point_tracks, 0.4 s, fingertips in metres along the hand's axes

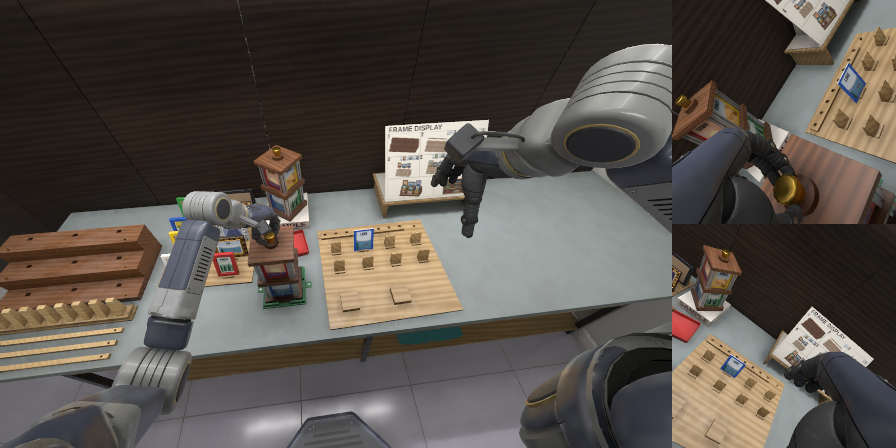R 193 -35 434, 0 66 75, -12 -74 66, 96, tips 15 -12 123, 21 106 124, 4 106 125, -13 107 122, -28 104 102. L -191 37 730, -1 67 74, -41 67 -62, 26, tips 15 -30 123, 24 -71 125, 5 -71 126, -10 -43 56, -22 -41 51. Base. Head -7 48. Camera 870, 0 -66 -75
0: (481.4, 136.2, 0.345)
1: (466.7, 228.4, 0.396)
2: (437.7, 179.9, 0.473)
3 thumb: (0.015, -0.012, 0.123)
4 index: (0.021, 0.106, 0.124)
5 middle: (0.004, 0.106, 0.125)
6 ring: (-0.013, 0.107, 0.122)
7 little: (-0.028, 0.104, 0.102)
10: (257.6, 205.2, 0.641)
11: (261.6, 242.2, 0.715)
12: (271.1, 230.5, 0.744)
13 thumb: (0.015, -0.030, 0.123)
14 index: (0.024, -0.071, 0.125)
15 middle: (0.005, -0.071, 0.126)
16 ring: (-0.010, -0.043, 0.056)
17 little: (-0.022, -0.041, 0.051)
base: (0.000, 0.000, 0.000)
head: (-0.121, 0.845)

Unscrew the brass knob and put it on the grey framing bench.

0: (481.5, 136.3, 0.344)
1: (466.8, 228.6, 0.396)
2: (437.8, 180.0, 0.472)
10: (256.9, 205.3, 0.639)
11: (258.1, 237.4, 0.726)
12: (274.8, 234.2, 0.733)
13 thumb: (0.015, -0.028, 0.124)
14 index: (0.024, -0.069, 0.125)
15 middle: (0.006, -0.069, 0.126)
16 ring: (-0.010, -0.042, 0.060)
17 little: (-0.021, -0.040, 0.056)
